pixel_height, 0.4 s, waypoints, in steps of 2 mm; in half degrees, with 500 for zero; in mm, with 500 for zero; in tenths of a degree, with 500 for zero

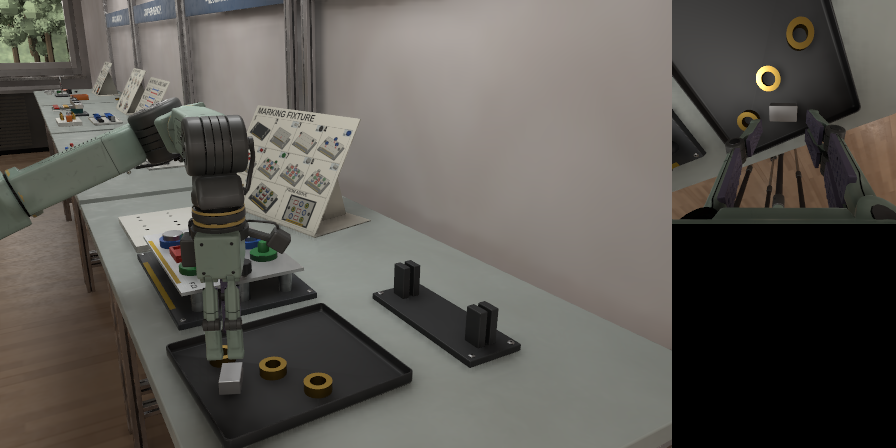R -143 362 652, 0 100 1, 9 1 -100, 55. Base. Camera 1305, 0 31 95, 100 0 0

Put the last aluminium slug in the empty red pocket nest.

R230367445499501500500 B500500500
